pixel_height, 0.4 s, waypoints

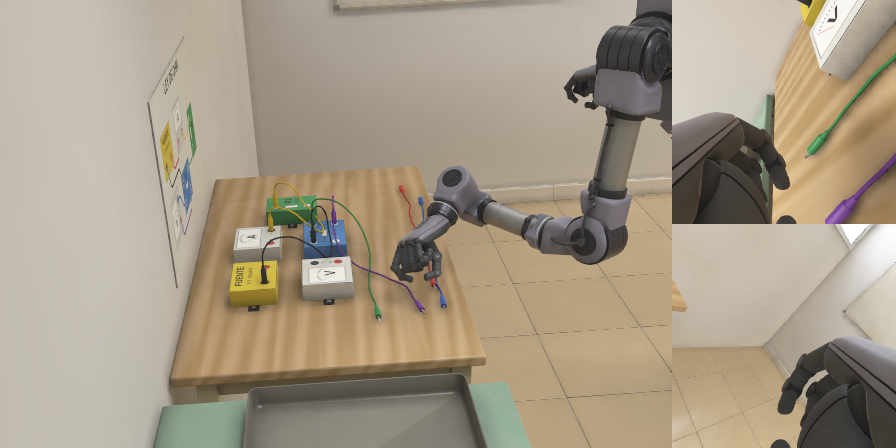R 614 709 2184, -8 97 21, -56 -22 80, 10, tips 16 28 109, 22 64 110, 5 43 74, -11 40 66, -27 37 60. L 123 858 1530, 4 84 -55, 93 17 33, 10, tips 15 -29 108, 22 -64 109, 5 -44 74, -11 -40 66, -27 -38 59. Base. Camera 918, -2 42 91, 100 6 0

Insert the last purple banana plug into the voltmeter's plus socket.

R580104208500500500499t500499500i500500500m500500500r500500500l500500500 L420302012473484498501t499501500i500501500m500500500r500500499l500500500 B500500500
